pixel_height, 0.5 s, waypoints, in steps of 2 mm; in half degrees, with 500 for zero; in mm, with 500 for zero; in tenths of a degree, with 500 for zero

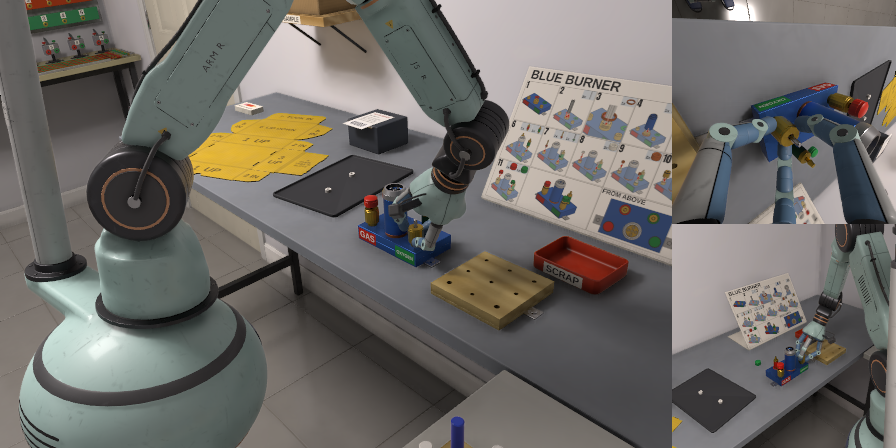R 97 486 874, -29 84 47, 2 -48 87, 24, tips 0 -18 145, 18 12 147, -17 11 146. Base. Camera 1404, -4 46 88, 100 9 0

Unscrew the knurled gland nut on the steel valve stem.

R416231458526424457486t500505499i493493496m507497497 B500500500
